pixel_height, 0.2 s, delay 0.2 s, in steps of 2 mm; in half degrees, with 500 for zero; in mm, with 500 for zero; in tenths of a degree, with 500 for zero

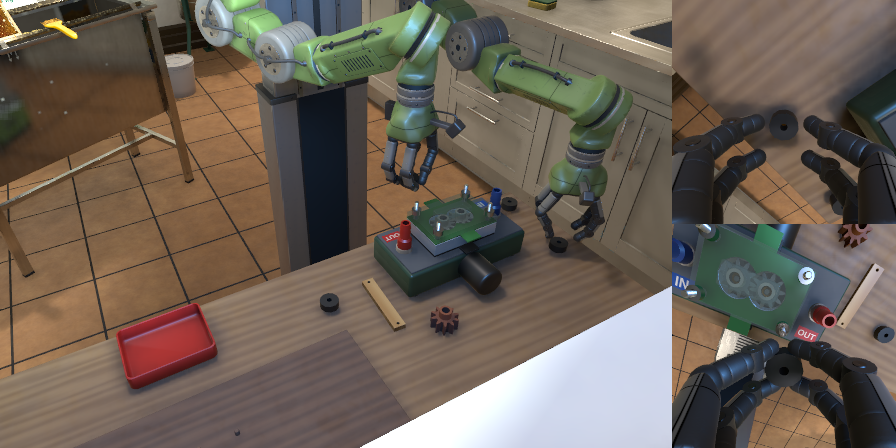R 114 514 785, -1 100 0, -62 -1 -79, 7, tips 19 -11 145, 18 11 145, -18 12 145, -18 -10 145. L 412 633 782, 0 100 0, -98 0 22, 34, tips 18 25 147, 18 -25 146, -18 -25 147, -18 25 147. Base. Camera 1548, -2 61 79, 100 3 0

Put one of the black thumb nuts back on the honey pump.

R413183513500491500493t499507497i500490496m500491496r500509496 L562227458500500500499t500500500i500500501m500500500r500500500 B500500500
